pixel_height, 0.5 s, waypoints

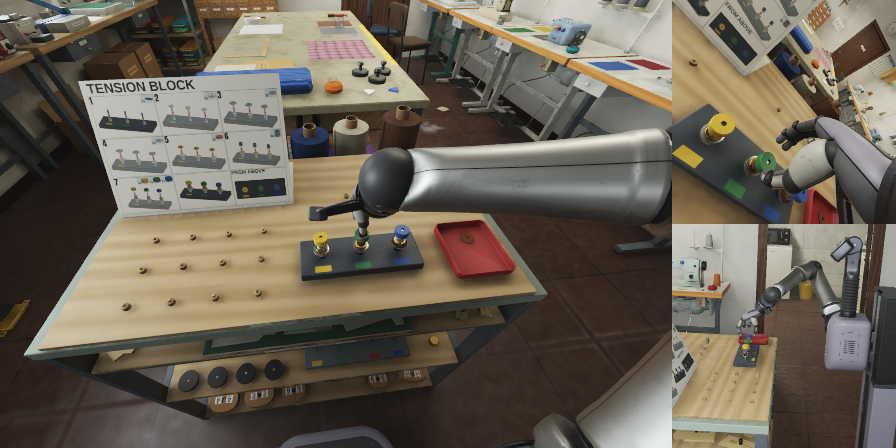R 45 355 331, 0 100 0, -1 0 100, 38, tips 12 14 104, 20 65 105, 5 65 106, -8 34 55. Base. Head -7 47. Camera 471, 0 73 68, 100 0 0

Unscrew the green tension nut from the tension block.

R362225112500499499501t500500500i500500500m500500500r500500500 B500500500
